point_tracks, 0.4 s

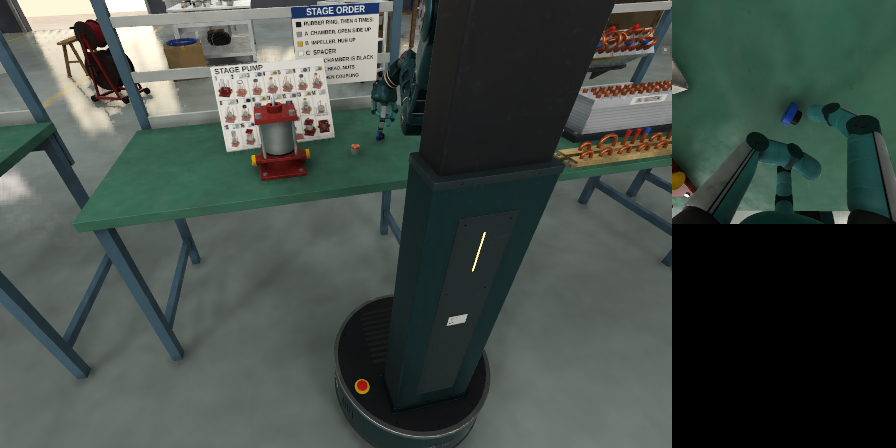R 163 -377 1259, -8 75 66, 85 40 -35, 56, tips 0 29 106, 35 20 152, -35 20 153. Base. Camera 1328, -3 -79 -62
0: (383.7, 91.3, 1.180)
1: (369.3, 120.3, 1.273)
2: (387.3, 126.3, 1.246)
3: (0.000, 0.029, 0.106)
4: (0.035, 0.020, 0.152)
5: (-0.035, 0.020, 0.153)
base: (0.000, 0.000, 0.000)

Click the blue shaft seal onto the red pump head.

0: (369.7, 91.5, 1.212)
1: (367.4, 124.8, 1.292)
2: (384.9, 123.3, 1.246)
3: (0.000, 0.029, 0.105)
5: (-0.034, 0.020, 0.153)
